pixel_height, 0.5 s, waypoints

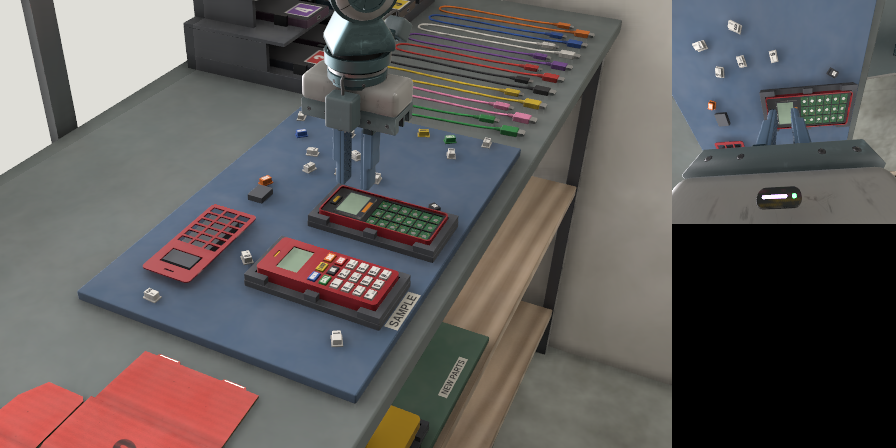R 24 490 811, 0 100 0, 89 0 -45, 19. Camera 556, 0 57 82, 100 0 0

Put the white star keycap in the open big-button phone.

R349104063499496500500
